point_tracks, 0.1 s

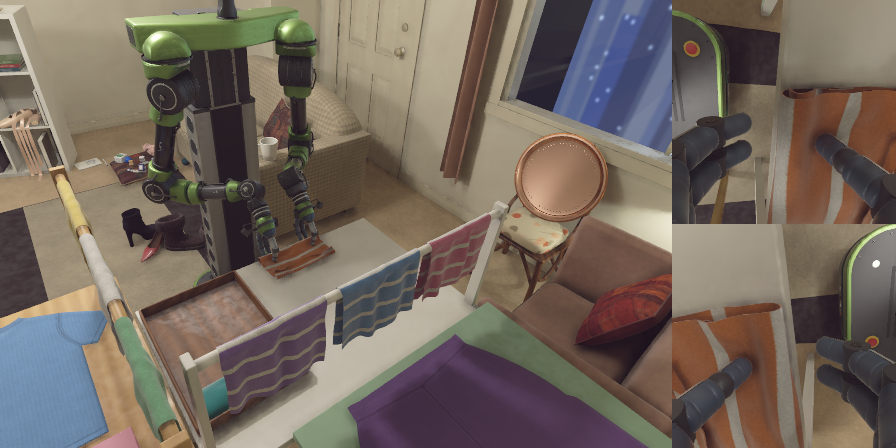R -234 108 1505, 6 88 46, -56 -35 75, 48, tips 0 -33 145, 12 32 146, -12 32 146. L -106 55 1586, 7 88 47, 60 34 -73, 48, tips 0 33 146, 12 -32 147, -12 -32 147. Base. Camera 1004, 5 -80 -59
0: (264.3, 223.7, 1.449)
1: (273.4, 257.5, 1.479)
2: (264.8, 249.7, 1.530)
3: (0.000, -0.033, 0.145)
4: (0.012, 0.032, 0.146)
5: (-0.012, 0.032, 0.146)
10: (303.3, 209.0, 1.529)
11: (311.8, 241.0, 1.561)
12: (301.8, 234.5, 1.610)
13: (0.000, 0.033, 0.146)
14: (0.012, -0.032, 0.147)
15: (-0.012, -0.032, 0.147)
base: (0.000, 0.000, 0.000)

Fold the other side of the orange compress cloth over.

0: (261.4, 222.9, 1.468)
1: (272.7, 256.7, 1.483)
2: (264.7, 251.4, 1.538)
4: (0.012, 0.032, 0.147)
5: (-0.012, 0.033, 0.146)
10: (300.1, 208.4, 1.550)
11: (310.8, 240.4, 1.565)
12: (301.4, 236.4, 1.618)
13: (0.000, 0.032, 0.145)
14: (0.012, -0.031, 0.147)
